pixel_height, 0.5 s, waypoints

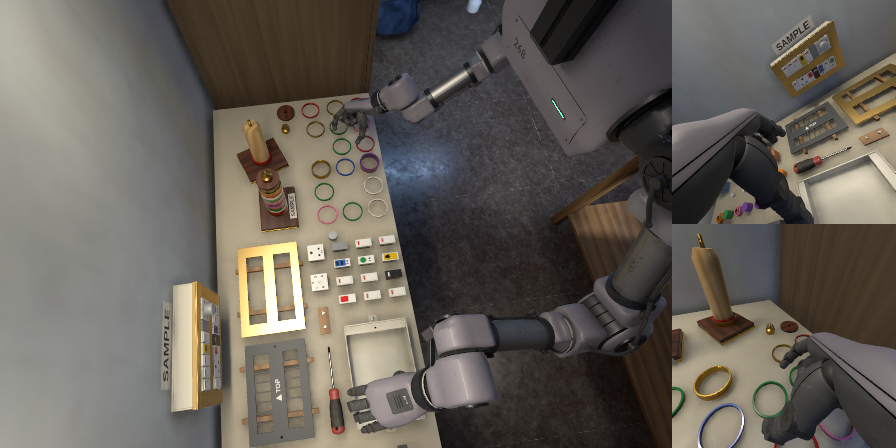R 32 1005 686, -28 87 -41, -75 7 66, 46, tips 15 4 123, 24 88 125, 5 43 74, -11 40 66, -27 37 59. L 86 804 -31, 0 100 0, 95 0 30, 96, tips 15 12 123, 26 -105 124, 5 -106 125, -16 -106 122, -40 -102 103. Base. Camera 1062, 0 93 36, 100 0 0

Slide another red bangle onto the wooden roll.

R366137029503516499501t500500500i500499499m500500500r500500500l500500500 L381387258
